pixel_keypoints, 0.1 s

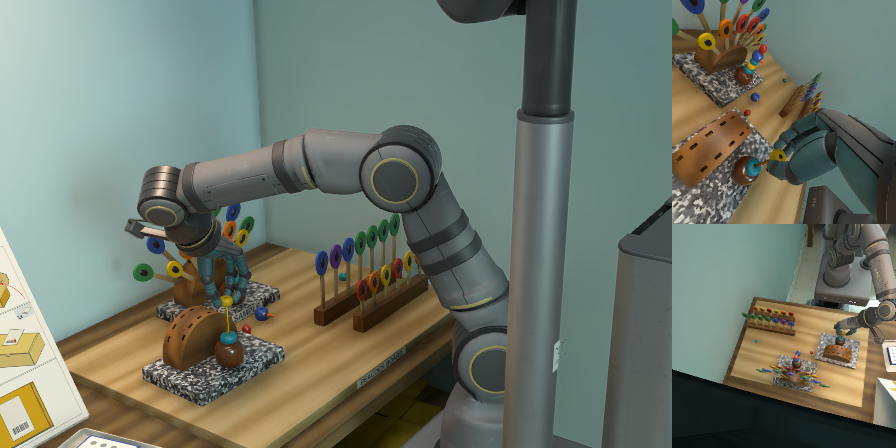R -163 106 1350, 2 94 35, 59 -29 75, 14, tips 12 26 104, 18 53 105, 3 53 104. Base. Camera 717, -2 -94 -35

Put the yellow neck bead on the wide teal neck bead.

R383506504384624507393616499t502508498i500495498m500497499 B500500500
